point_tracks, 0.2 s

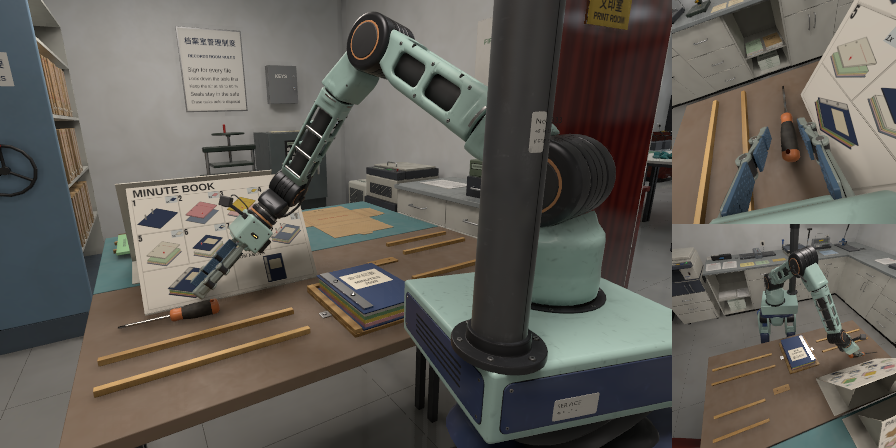R -289 128 829, -65 75 -11, -40 -22 89, 48. Base. Camera 411, -3 -96 -27
0: (239.2, 240.3, 0.842)
1: (203.1, 288.0, 0.798)
2: (200.2, 276.6, 0.859)
base: (0.000, 0.000, 0.000)

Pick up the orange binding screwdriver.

0: (235.3, 242.9, 0.841)
1: (196.9, 289.3, 0.797)
2: (194.8, 277.6, 0.858)
